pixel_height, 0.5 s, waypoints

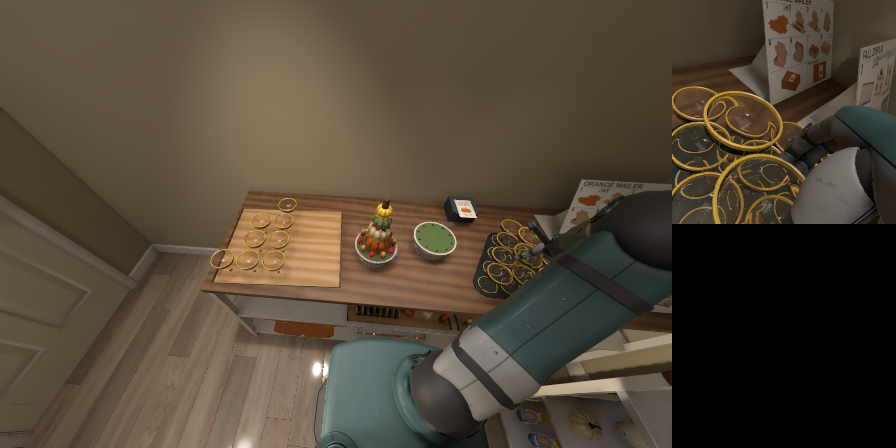R 659 648 402, -7 95 30, 97 0 23, 76, tips 15 -6 125, 21 86 126, 4 84 126. Base. Camera 858, 0 77 64, 100 0 0

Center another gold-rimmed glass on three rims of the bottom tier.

R530254209501499500520t500495499i500515500m500520500 B500500499
